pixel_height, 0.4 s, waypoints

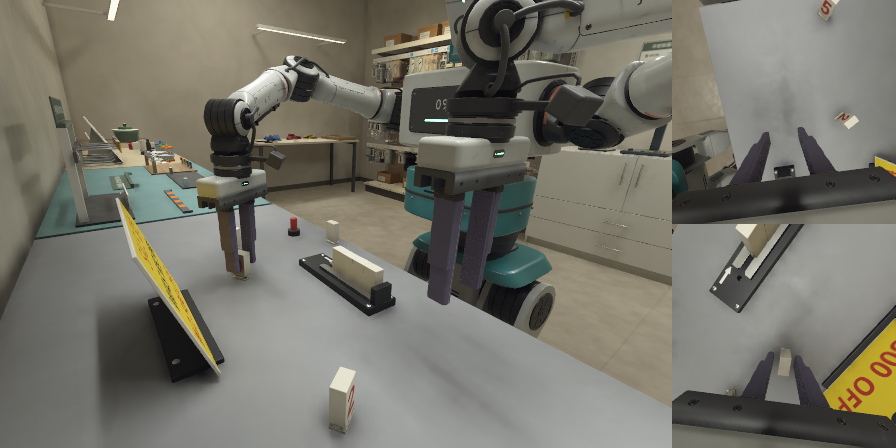R -176 267 563, 1 100 0, -41 0 -91, 37. L 144 184 337, 0 100 0, -81 0 -58, 51. Base. Camera 303, 1 32 95, 100 -2 0

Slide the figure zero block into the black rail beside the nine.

R241264026500500501463
